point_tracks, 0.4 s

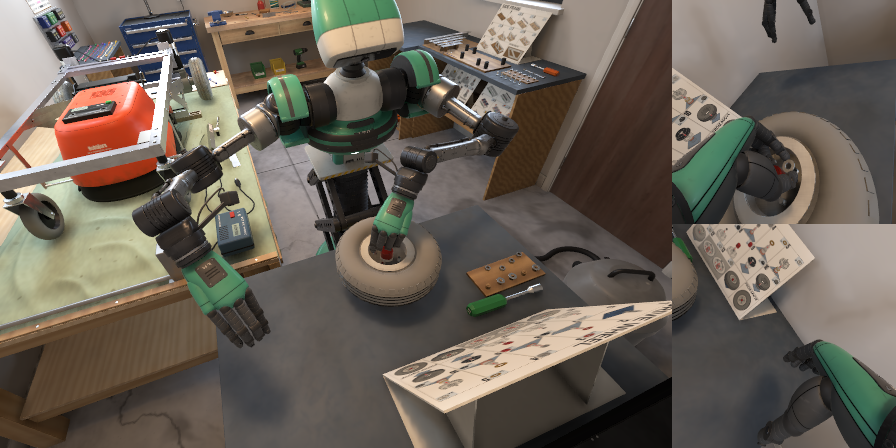R -167 160 572, 7 72 68, 73 43 -53, 95, tips 15 -8 124, 21 102 126, 4 102 125, -12 103 122, -27 100 104. L 98 49 765, -14 69 71, 41 -61 67, 7, tips 16 -31 124, 15 -62 125, 6 -43 73, -10 -40 65, -22 -39 59. Base. Camera 690, -7 -72 -69
0: (222.2, 270.0, 0.489)
1: (225.9, 293.8, 0.602)
2: (262.6, 330.2, 0.541)
3: (0.015, -0.008, 0.124)
4: (0.021, 0.102, 0.126)
5: (0.004, 0.102, 0.125)
6: (-0.012, 0.103, 0.122)
7: (-0.027, 0.100, 0.104)
10: (388.1, 207.5, 0.679)
11: (377.0, 239.5, 0.774)
12: (373.4, 246.7, 0.756)
13: (0.016, -0.031, 0.124)
14: (0.015, -0.062, 0.125)
15: (0.006, -0.043, 0.073)
16: (-0.010, -0.040, 0.065)
17: (-0.022, -0.039, 0.059)
base: (0.000, 0.000, 0.000)

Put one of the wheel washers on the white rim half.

0: (222.6, 269.8, 0.489)
1: (226.2, 293.6, 0.602)
2: (263.0, 330.1, 0.541)
3: (0.015, -0.009, 0.124)
4: (0.021, 0.102, 0.125)
7: (-0.028, 0.102, 0.104)
10: (387.4, 211.3, 0.687)
11: (376.2, 242.9, 0.781)
12: (372.9, 249.5, 0.764)
13: (0.016, -0.032, 0.124)
14: (0.016, -0.061, 0.125)
15: (0.006, -0.043, 0.072)
16: (-0.010, -0.041, 0.065)
17: (-0.021, -0.039, 0.059)
base: (0.000, 0.000, -0.001)
